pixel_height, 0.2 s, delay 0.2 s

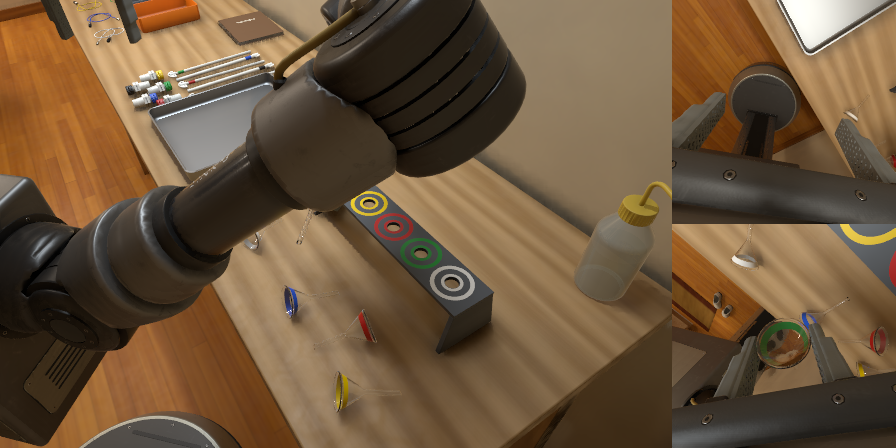R -43 422 500, -51 85 -13, 86 49 -17, 49. L -378 271 721, 0 100 0, 97 0 -23, 110. Camera 589, -3 70 72, 100 5 0

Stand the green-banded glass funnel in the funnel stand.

R348183188537461524496 L098031318
